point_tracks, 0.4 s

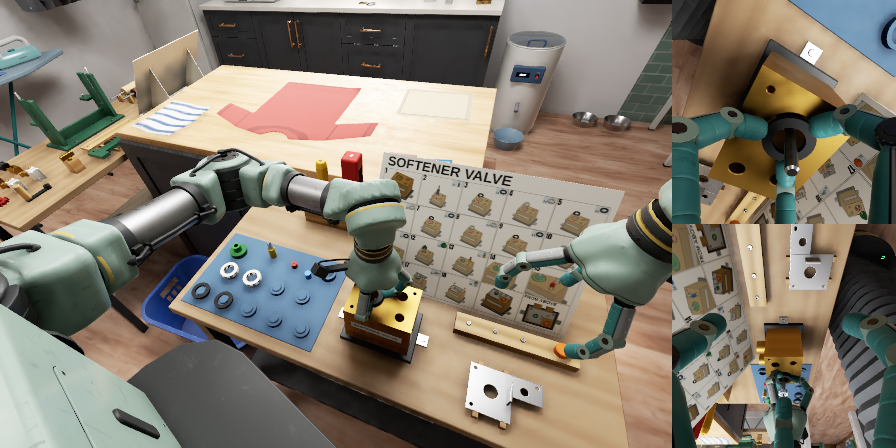R 289 105 434, -18 60 78, -79 39 -48, 110, tips 0 -63 147, 55 31 147, -55 31 147. L 71 142 610, 8 69 72, -60 -54 58, 37, tips 0 31 132, 22 -11 132, -22 -11 132. Base. Camera 651, -8 -69 -72
0: (627.2, 253.8, 0.341)
1: (569.3, 277.6, 0.465)
2: (524.2, 326.2, 0.403)
3: (0.000, -0.063, 0.147)
4: (0.055, 0.031, 0.147)
5: (-0.055, 0.031, 0.147)
10: (372.2, 259.6, 0.523)
11: (362.3, 287.7, 0.627)
12: (382.4, 308.1, 0.594)
13: (0.000, 0.031, 0.132)
14: (0.022, -0.011, 0.132)
15: (-0.022, -0.011, 0.132)
base: (0.000, 0.000, 0.000)

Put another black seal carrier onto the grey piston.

0: (627.2, 253.7, 0.341)
1: (569.4, 277.6, 0.466)
2: (524.3, 326.1, 0.404)
4: (0.055, 0.031, 0.146)
5: (-0.055, 0.031, 0.146)
10: (372.5, 259.1, 0.523)
11: (361.1, 286.0, 0.629)
12: (384.0, 309.2, 0.591)
13: (0.000, 0.034, 0.138)
14: (0.027, -0.014, 0.133)
15: (-0.026, -0.014, 0.132)
